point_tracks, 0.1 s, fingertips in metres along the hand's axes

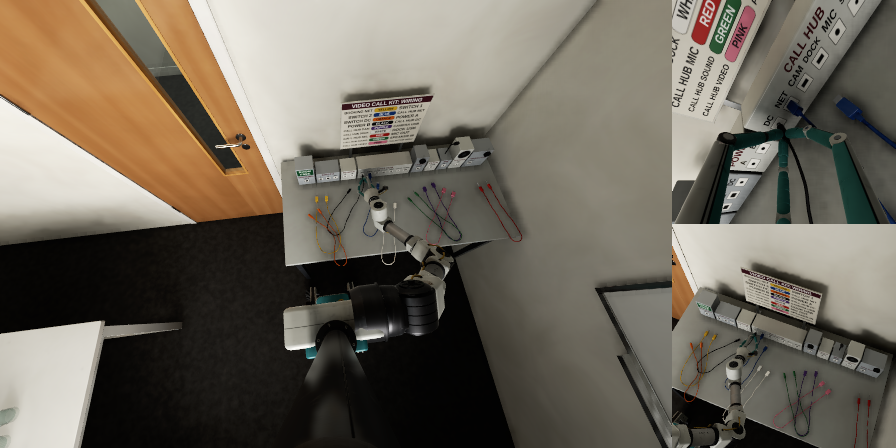R 160 -253 1335, -17 -65 74, 8 74 67, 5, tips 0 -8 199, 8 4 199, -9 4 199. Base. Camera 1203, 0 -36 -93
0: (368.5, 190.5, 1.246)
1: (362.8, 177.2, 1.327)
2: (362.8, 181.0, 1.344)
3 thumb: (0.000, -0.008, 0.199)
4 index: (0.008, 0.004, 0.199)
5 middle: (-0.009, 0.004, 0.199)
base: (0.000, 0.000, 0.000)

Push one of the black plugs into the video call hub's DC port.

0: (368.4, 189.4, 1.247)
1: (362.7, 176.6, 1.330)
2: (362.7, 179.6, 1.343)
3 thumb: (0.000, -0.007, 0.199)
4 index: (0.007, 0.004, 0.198)
5 middle: (-0.007, 0.004, 0.198)
